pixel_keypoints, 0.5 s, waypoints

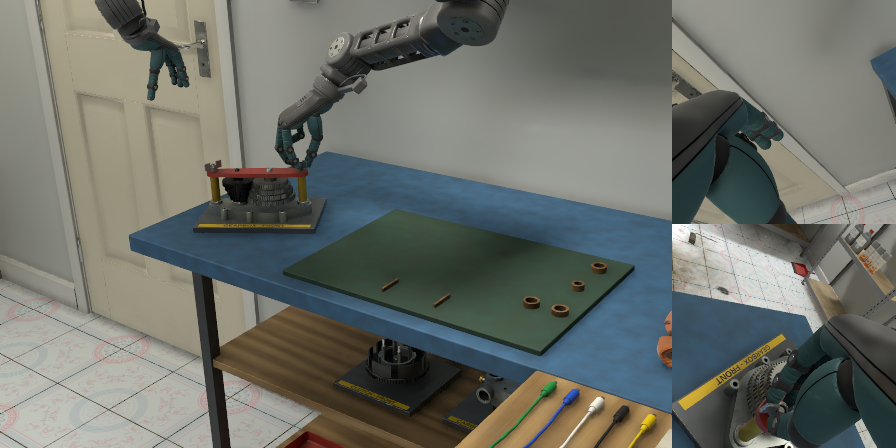R -68 -121 1755, 2 92 38, -97 10 -20, 6, tips 14 35 124, 23 53 125, 7 58 125, -10 43 56. L -368 -297 1982, 5 92 39, -46 36 -81, 96, tips 15 12 123, 21 -106 124, 4 -106 125, -13 -107 122. Base. Camera 1473, -5 -92 -38

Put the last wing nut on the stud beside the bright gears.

R462316500479404502450408498t501485500i501519500m500516500r500499505 L326215500 B500500500
